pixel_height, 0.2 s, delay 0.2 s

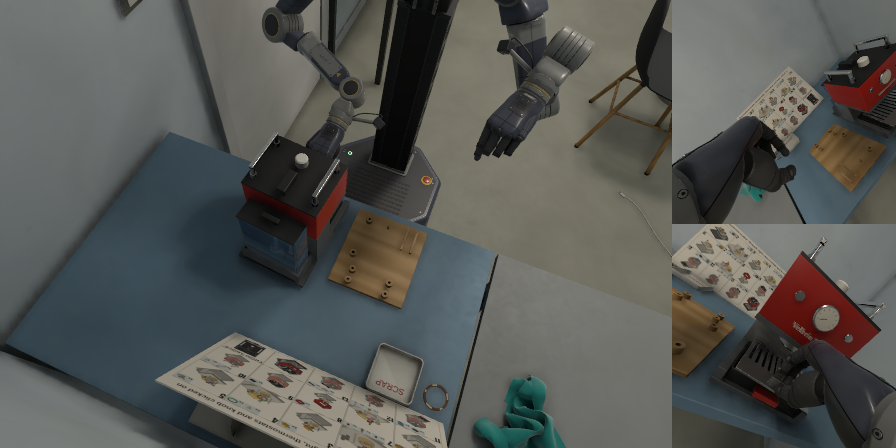R -5 988 686, -22 88 -42, -43 -47 -77, 0, tips 15 40 124, 24 55 125, 5 56 125, -10 43 56, -22 42 51. L 331 723 572, -18 96 -19, 65 26 71, 6, tips 15 -32 124, 16 -62 126, 7 -44 74, -10 -40 66, -21 -39 59. Base. Camera 1068, 3 88 48, 100 -4 0

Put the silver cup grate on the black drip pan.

R318181075492501504500t503515495i498492497m500491495r500499500l500500500 L482151345500500500499t500500500i500500500m500500500r500500500l500500500 B500500500
